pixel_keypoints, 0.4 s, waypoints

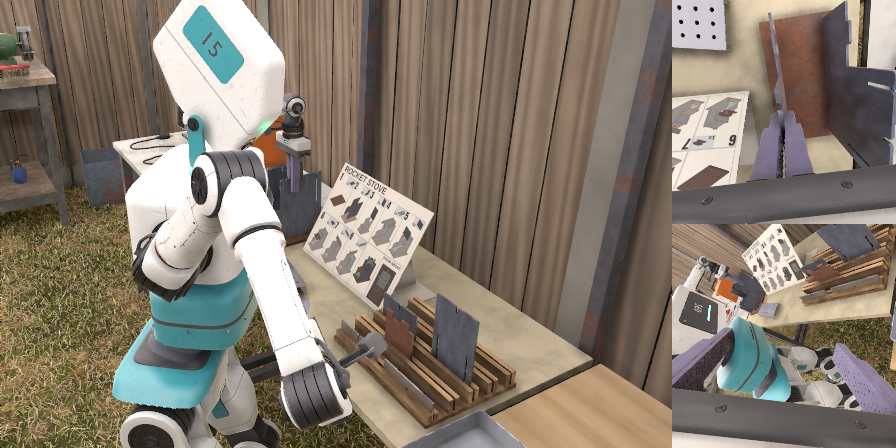R -24 188 992, 0 -2 100, 40 92 2, 128. L -131 -113 2013, -2 90 43, -57 -36 74, 4. Base. Camera 951, 2 -90 -44

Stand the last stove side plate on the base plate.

R481710499464617499501750499 L458389497456442496459445499 B500500500
